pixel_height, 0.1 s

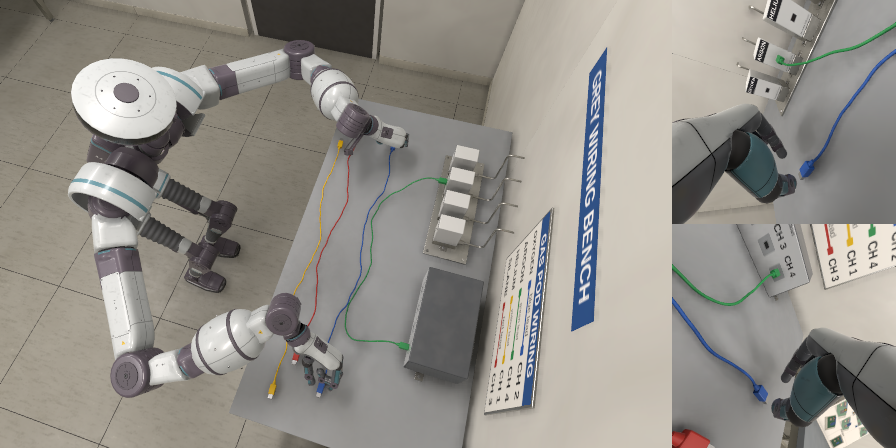R -71 1260 132, -14 80 -58, 96 -3 -27, 17, tips 21 32 153, 23 84 155, 9 55 93. L 177 1261 948, 21 81 55, -95 3 31, 16, tips 22 -32 153, 23 -84 154, 9 -55 92. Base. Camera 1321, -2 90 44, 100 2 0

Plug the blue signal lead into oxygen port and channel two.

R320382057499502500499t500500500i500500499m500500500 L393139056500498500501t500500500i500500500m500500500 B500500500
